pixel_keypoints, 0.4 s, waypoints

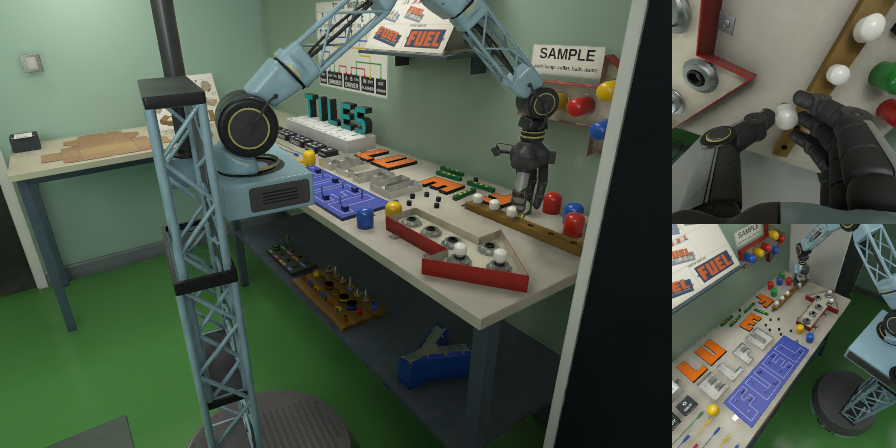R 528 -63 1313, 5 91 41, 59 -36 72, 27, tips 0 -23 176, 30 20 177, 0 27 179, -30 21 177. Camera 630, -4 -91 -42

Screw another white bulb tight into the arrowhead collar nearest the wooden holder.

R680412471677478474672471470t500501499i500502501m500494499r500502501
